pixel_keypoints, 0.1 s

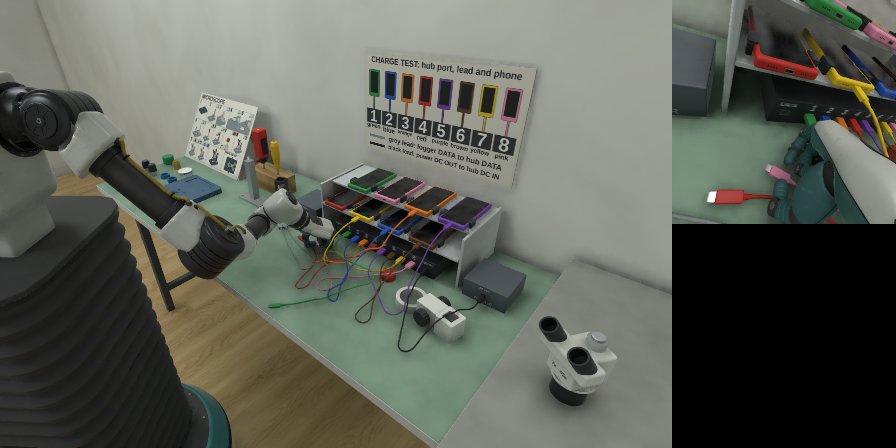R -49 66 1220, -2 73 68, 96 -17 21, 9, tips 18 30 106, 18 64 108, 6 44 74, -10 41 66, -22 39 60. Base. Camera 1442, -4 -85 -52

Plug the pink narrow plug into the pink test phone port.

R483488501479532502486531501t500500500i500500500m500500500r500500500l500500500
